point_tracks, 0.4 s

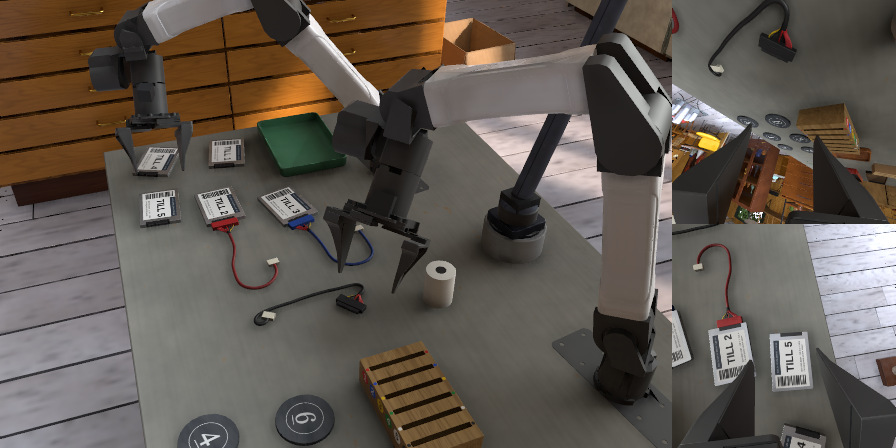R -303 -100 1167, 8 99 7, -94 10 -34, 75. L 45 69 919, -33 94 6, 91 33 -24, 75. Camera 1534, -1 -80 -61
0: (151.4, 94.6, 1.159)
1: (186.5, 162.9, 1.183)
2: (129.9, 167.0, 1.151)
10: (397.5, 190.3, 0.912)
11: (400.6, 286.6, 0.908)
12: (335.9, 261.9, 0.931)

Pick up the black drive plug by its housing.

0: (145.9, 115.0, 1.180)
1: (183.0, 180.5, 1.201)
2: (127.4, 186.9, 1.179)
10: (381.3, 208.4, 0.961)
11: (386.6, 300.0, 0.948)
12: (327.5, 278.3, 0.986)
